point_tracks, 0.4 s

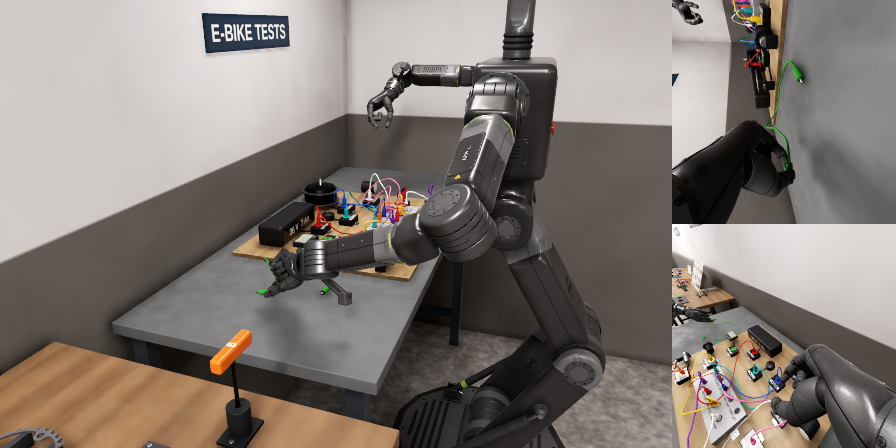R 155 -339 1760, 10 96 -24, -99 7 -14, 12, tips 15 28 124, 15 66 125, 6 43 74, -10 40 66, -21 39 59. L -148 151 1177, -75 56 36, -16 37 -91, 2, tips 15 -34 124, 16 -57 125, 7 -45 63, -10 -42 56, -22 -42 51. Base. Camera 1421, -2 -94 -35
0: (376.2, 92.1, 1.789)
1: (385.1, 123.6, 1.762)
2: (375.9, 124.0, 1.758)
3: (0.015, 0.028, 0.124)
4: (0.015, 0.066, 0.125)
5: (0.006, 0.043, 0.074)
6: (-0.010, 0.040, 0.066)
7: (-0.021, 0.039, 0.059)
10: (308.4, 261.2, 1.134)
11: (268.8, 291.5, 1.167)
12: (271.4, 286.9, 1.187)
13: (0.015, -0.034, 0.124)
14: (0.016, -0.057, 0.125)
15: (0.007, -0.045, 0.063)
16: (-0.010, -0.042, 0.056)
17: (-0.022, -0.042, 0.051)
base: (0.000, 0.000, 0.000)

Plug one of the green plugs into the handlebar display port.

0: (376.1, 92.1, 1.789)
1: (385.0, 123.6, 1.762)
2: (375.8, 124.0, 1.758)
3: (0.015, 0.027, 0.124)
4: (0.015, 0.067, 0.125)
7: (-0.021, 0.040, 0.059)
10: (305.2, 215.4, 1.139)
11: (276.3, 255.9, 1.176)
12: (278.5, 252.2, 1.194)
13: (0.017, -0.047, 0.120)
14: (0.018, -0.044, 0.120)
16: (-0.011, -0.043, 0.056)
